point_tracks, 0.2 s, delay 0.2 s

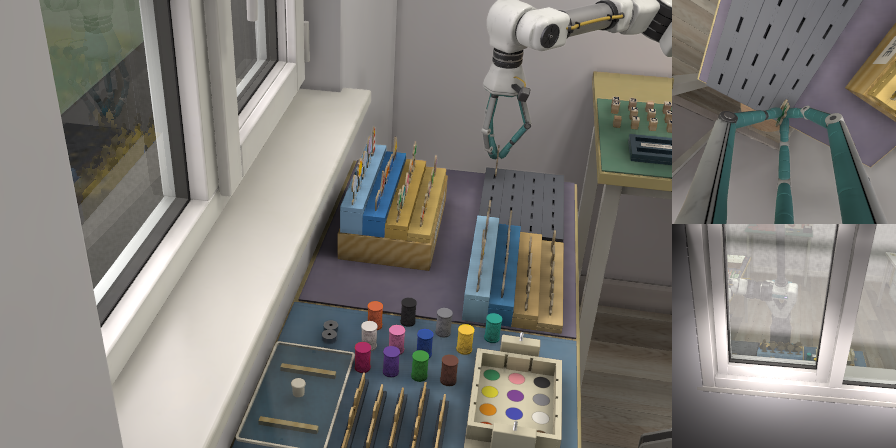R 342 -152 1855, 0 84 54, -98 -12 18, 3, tips 0 -9 200, 6 4 200, -6 4 200. Base. Camera 937, 0 -84 -54
0: (501.8, 100.0, 1.789)
1: (501.5, 152.2, 1.852)
2: (490.4, 151.0, 1.857)
3: (0.000, -0.009, 0.200)
4: (0.006, 0.004, 0.200)
5: (-0.006, 0.004, 0.200)
base: (0.000, 0.000, 0.000)

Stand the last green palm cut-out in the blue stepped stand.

0: (514.6, 97.7, 1.695)
1: (513.1, 152.7, 1.759)
2: (503.0, 151.7, 1.762)
3: (0.000, 0.001, 0.196)
4: (-0.008, -0.004, 0.194)
5: (0.006, -0.004, 0.194)
